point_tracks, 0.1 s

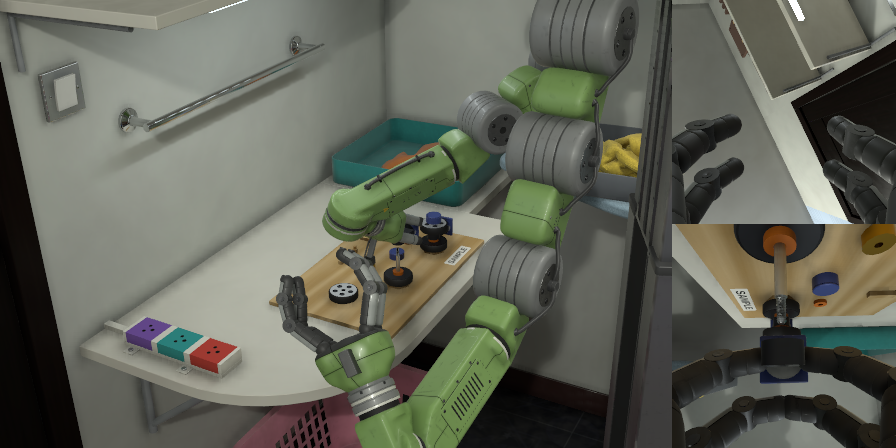R 136 8 1811, 46 10 88, -86 -19 47, 17, tips 19 -17 131, 18 17 131, -18 5 131, -18 -5 130. L -19 61 1113, -39 -90 21, -87 43 23, 61, tips 19 39 147, 18 -39 147, -18 -39 147, -18 39 147. Base. Camera 1697, -4 -90 -44
0: (377.6, 221.3, 1.705)
1: (410.5, 228.8, 1.803)
2: (394.1, 225.3, 1.820)
3: (0.019, -0.017, 0.131)
4: (0.018, 0.017, 0.131)
5: (-0.018, 0.005, 0.131)
6: (-0.018, -0.005, 0.130)
10: (358.2, 361.6, 1.087)
11: (291.9, 285.6, 1.122)
12: (348.7, 258.1, 1.103)
13: (0.019, 0.039, 0.147)
14: (0.018, -0.039, 0.147)
15: (-0.018, -0.039, 0.147)
16: (-0.018, 0.039, 0.147)
base: (0.000, 0.000, 0.000)

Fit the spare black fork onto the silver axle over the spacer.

0: (377.5, 221.1, 1.705)
1: (407.1, 228.0, 1.806)
2: (397.2, 225.9, 1.817)
3: (0.018, -0.008, 0.126)
4: (0.020, 0.004, 0.124)
5: (-0.018, -0.006, 0.124)
6: (-0.018, 0.006, 0.124)
10: (358.1, 361.7, 1.087)
11: (291.6, 285.8, 1.122)
12: (348.8, 258.1, 1.103)
